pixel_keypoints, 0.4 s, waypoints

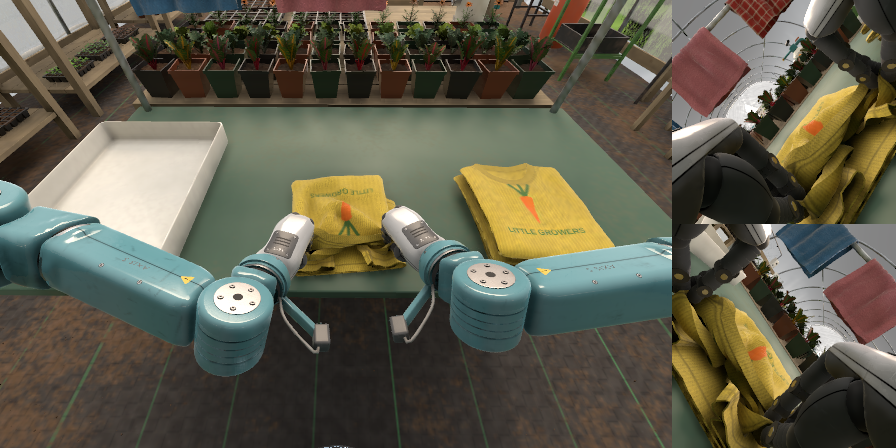R 97 29 493, 0 21 98, -37 -91 19, 0, tips 15 37 125, 21 51 126, 1 51 126. L -57 41 482, 0 21 98, -24 95 -20, 0, tips 13 -40 124, 22 -50 125, 5 -49 125. Base. Head 0 50. Camera 435, 0 -64 -77

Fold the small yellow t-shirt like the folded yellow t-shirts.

R572511497t504534484i498476488m503488493 L455524496464547498467530497t506467483i496524487m501512493 E500500
